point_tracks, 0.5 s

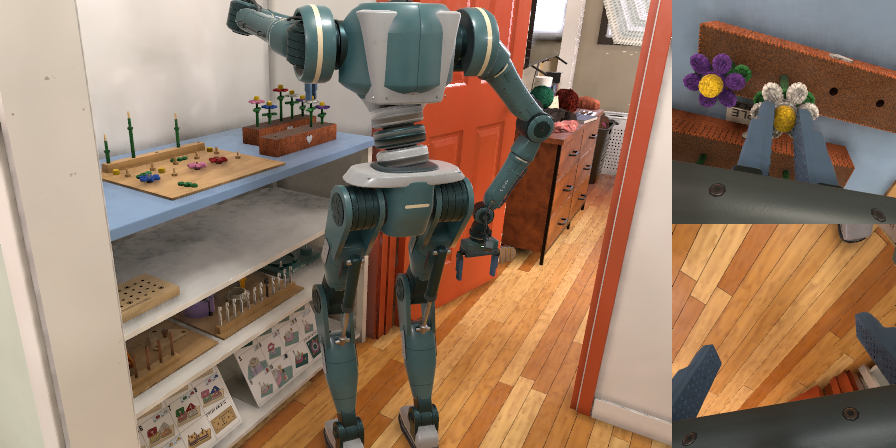R 449 161 1788, -1 93 36, -96 9 -27, 110. L -83 -428 1858, -1 93 36, -53 30 -80, 17. Base. Camera 1283, 1 -93 -36
0: (478.8, 238.6, 1.745)
1: (492.7, 270.7, 1.805)
2: (456.7, 275.4, 1.770)
10: (309.9, 57.6, 1.815)
11: (306.9, 95.6, 1.844)
12: (313.1, 94.3, 1.873)
base: (0.000, 0.000, 0.000)

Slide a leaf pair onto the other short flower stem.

10: (309.9, 55.9, 1.813)
11: (306.1, 94.2, 1.838)
12: (314.0, 92.6, 1.875)
